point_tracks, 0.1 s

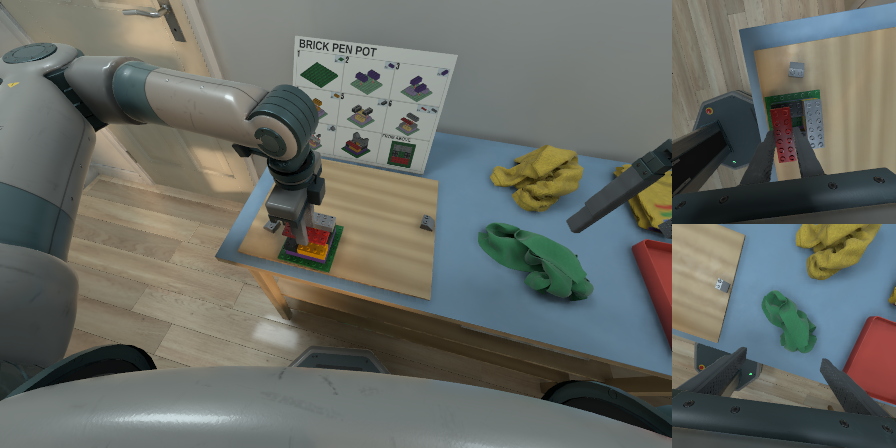R 439 2 395, 0 55 84, 100 6 -4, 128. L -64 15 542, 0 54 84, 27 -81 52, 31. Camera 568, 0 -55 -84
0: (722.8, 166.6, 0.294)
1: (574.0, 221.5, 0.398)
2: (675.5, 227.3, 0.392)
10: (297.1, 193.5, 0.442)
11: (308.2, 220.5, 0.556)
12: (300.1, 240.5, 0.529)

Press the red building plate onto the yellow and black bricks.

0: (722.4, 166.7, 0.295)
1: (573.8, 221.6, 0.398)
2: (675.4, 227.3, 0.392)
10: (295.6, 199.0, 0.451)
11: (304.4, 230.7, 0.557)
12: (301.2, 238.5, 0.546)
